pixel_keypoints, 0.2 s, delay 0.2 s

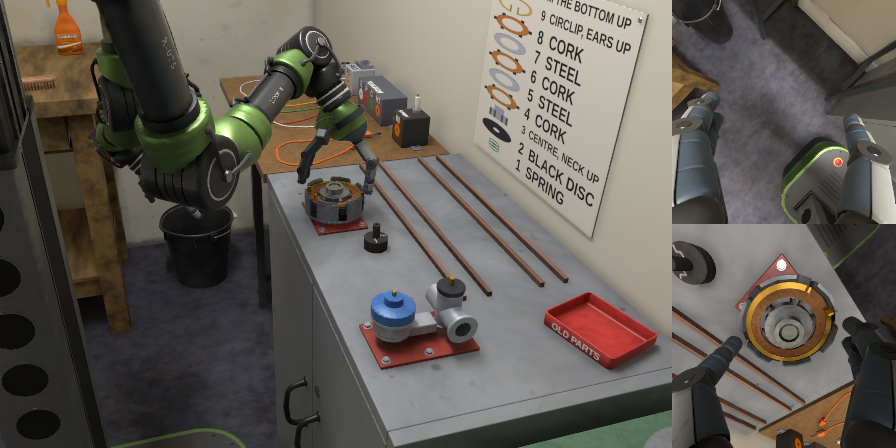R 6 -79 1186, -3 86 51, -93 -21 29, 109, tips 0 -55 146, 12 69 147, -12 72 147. L -396 -48 1587, 21 56 80, 83 34 -45, 126, tips 0 75 145, 12 -74 147, -12 -74 147. Base. Camera 1500, 2 -86 -50

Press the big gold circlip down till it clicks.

R503343501531443502469425501t500500500i500500500m500500500 B500500500
